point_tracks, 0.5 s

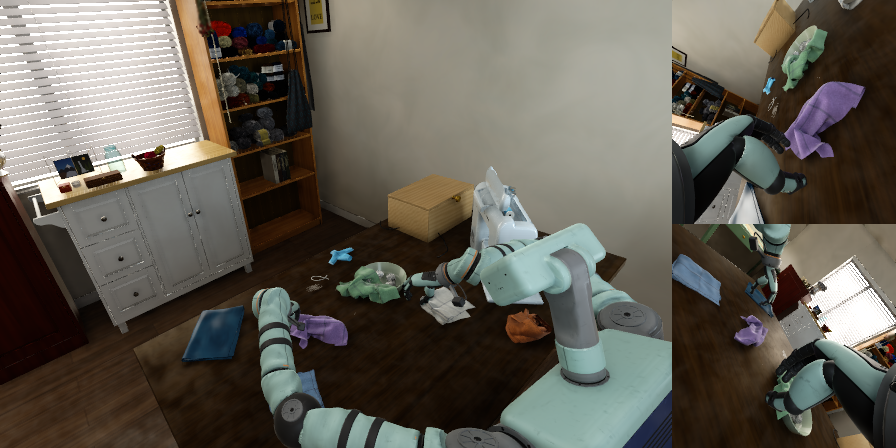R 220 207 1021, -8 75 66, -89 -34 29, 23, tips 12 21 104, 18 57 105, 4 57 105. L -128 295 1062, -5 84 54, -25 51 -82, 40, tips 13 -13 104, 18 -65 105, 3 -65 105. Base. Camera 845, -8 -88 -47
0: (425.1, 268.9, 0.942)
1: (422.2, 301.1, 1.015)
2: (407.4, 294.8, 1.027)
3: (0.012, 0.021, 0.104)
4: (0.018, 0.057, 0.105)
5: (0.004, 0.057, 0.105)
10: (289.9, 294.8, 0.998)
11: (286.7, 333.5, 1.037)
12: (293.9, 318.2, 1.087)
13: (0.013, -0.013, 0.104)
14: (0.018, -0.065, 0.105)
15: (0.003, -0.065, 0.105)
base: (0.000, 0.000, 0.000)

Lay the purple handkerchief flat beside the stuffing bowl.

0: (425.1, 268.9, 0.942)
1: (422.2, 301.1, 1.015)
2: (407.3, 294.8, 1.027)
4: (0.018, 0.058, 0.104)
10: (298.2, 298.5, 1.010)
11: (290.5, 334.7, 1.055)
12: (302.1, 321.2, 1.100)
15: (0.003, -0.066, 0.105)
